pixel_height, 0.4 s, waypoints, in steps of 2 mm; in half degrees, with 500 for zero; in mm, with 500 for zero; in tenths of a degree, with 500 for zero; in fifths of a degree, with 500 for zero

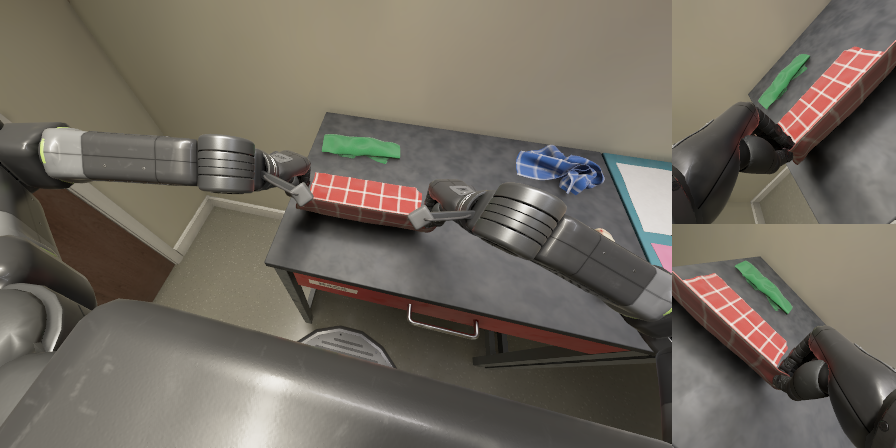R 185 434 275, -3 100 8, -1 -8 100, 0, tips 15 39 125, 17 51 125, 4 49 127, -13 47 122, -28 49 109. L -79 433 337, 2 100 6, -46 6 -89, 0, tips 13 -43 124, 23 -49 125, 4 -51 127, -13 -47 122, -28 -49 109. Base. Head 14 58. Camera 1409, 0 86 52, 100 0 0

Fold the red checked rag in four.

R428216493496496500500t503522491i502487494m501492496r500501500l500501500 L298191493496505500500t504479492i496513494m501508496r500500500l500499500 B500500500
